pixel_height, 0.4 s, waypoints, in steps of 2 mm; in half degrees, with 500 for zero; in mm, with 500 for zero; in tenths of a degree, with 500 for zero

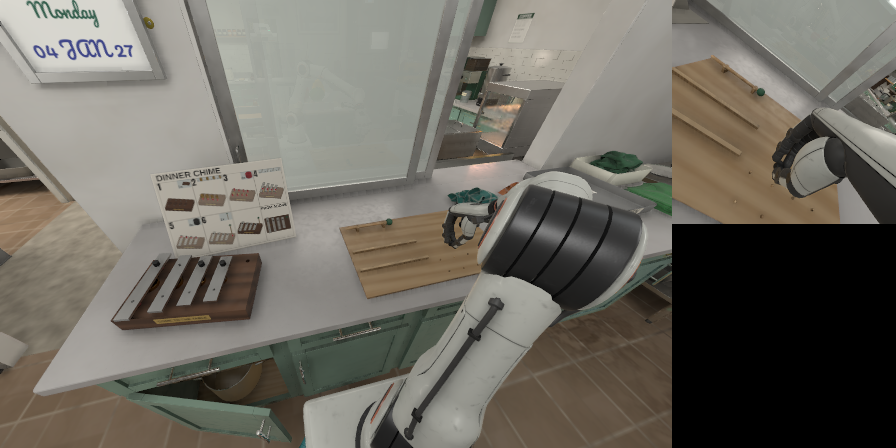R 417 553 578, 0 100 0, -23 0 97, 6, tips 21 51 176, 34 79 178, 8 78 177, -14 60 80, -31 59 73. Base. Camera 1563, 0 64 77, 100 0 0

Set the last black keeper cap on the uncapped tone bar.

R431233526499499501494t501513496i498493497m500495498r500501499l501500501 B500500500
